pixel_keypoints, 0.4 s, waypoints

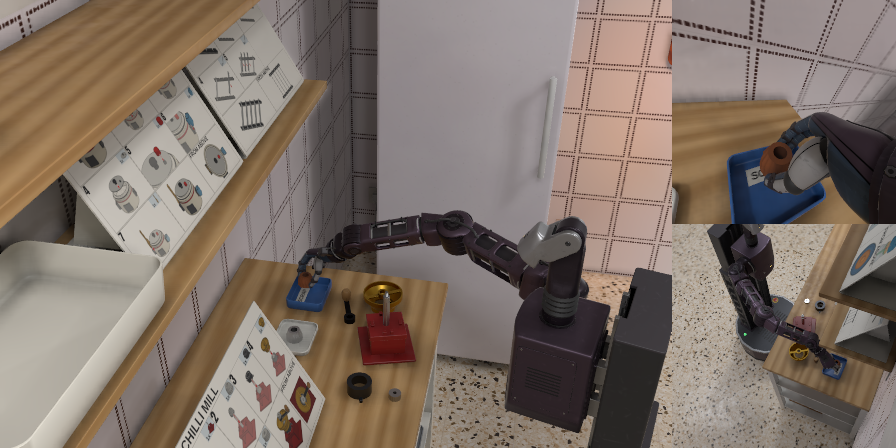R -78 146 2057, -37 87 32, -52 -48 71, 35, tips 13 14 105, 20 62 105, 5 62 105, -8 36 47, -18 35 43. Base. Camera 1281, -3 -85 -53

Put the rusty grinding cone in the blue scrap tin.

R486525504473589506466576501t502518497i499491498m500494498r500500500l500499500 B500500500
